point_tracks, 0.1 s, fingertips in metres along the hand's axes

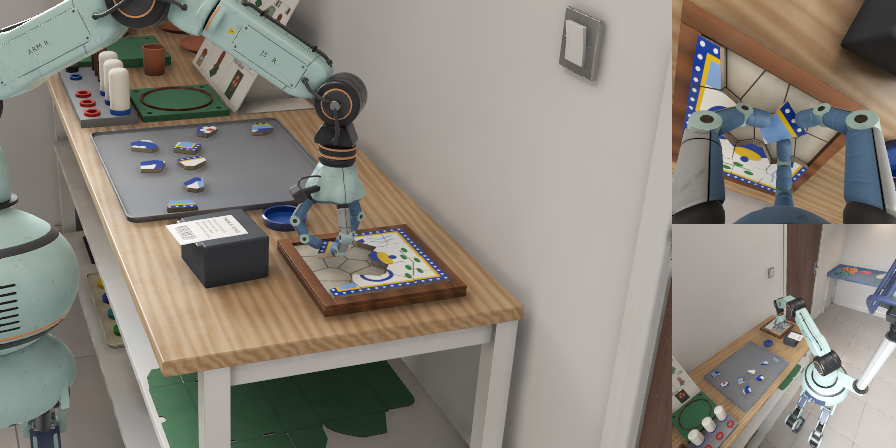R -8 41 1732, -6 94 35, -33 -35 88, 31, tips 0 -24 133, 20 11 133, -20 12 132. Base. Camera 813, 4 -91 -42
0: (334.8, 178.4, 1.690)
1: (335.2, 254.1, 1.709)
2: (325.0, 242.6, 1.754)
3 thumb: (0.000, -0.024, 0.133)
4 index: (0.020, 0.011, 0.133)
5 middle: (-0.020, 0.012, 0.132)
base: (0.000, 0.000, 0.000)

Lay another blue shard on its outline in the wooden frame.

0: (337.3, 190.5, 1.654)
1: (339.4, 265.9, 1.680)
2: (325.3, 258.8, 1.706)
3 thumb: (0.000, -0.020, 0.131)
4 index: (0.016, 0.008, 0.131)
5 middle: (-0.016, 0.008, 0.129)
